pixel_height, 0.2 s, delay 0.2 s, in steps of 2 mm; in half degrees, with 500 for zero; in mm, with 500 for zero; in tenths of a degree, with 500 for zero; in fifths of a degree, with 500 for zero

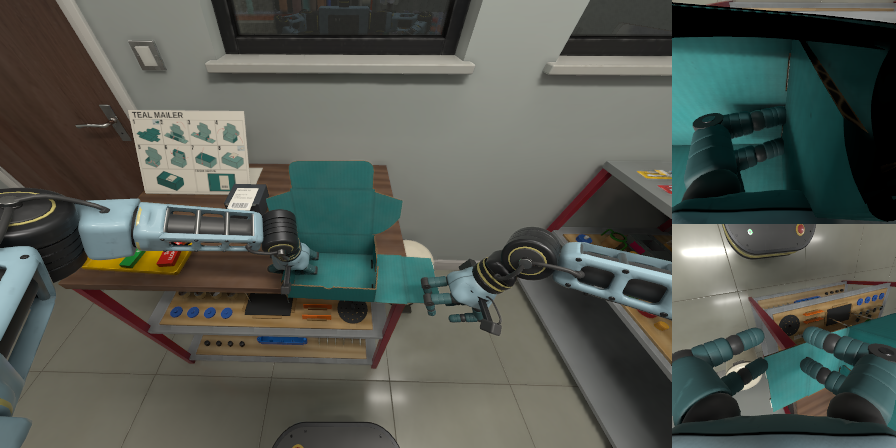R 217 502 229, -38 93 1, -92 -37 12, 34, tips 19 -25 112, 19 25 113, -19 25 113, -19 -25 113. L -103 541 363, 1 95 30, -100 0 3, 2, tips 19 15 107, 19 -4 106, -19 -5 106, -19 13 106. Base. Head 0 46. Camera 1293, 0 72 70, 100 0 0

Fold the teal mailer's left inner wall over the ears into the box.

R428329353512514542505t500497500i500503499m500503499r500497499 L297267373501500500498t500489492i500512490m500512489r500487490 B500500500
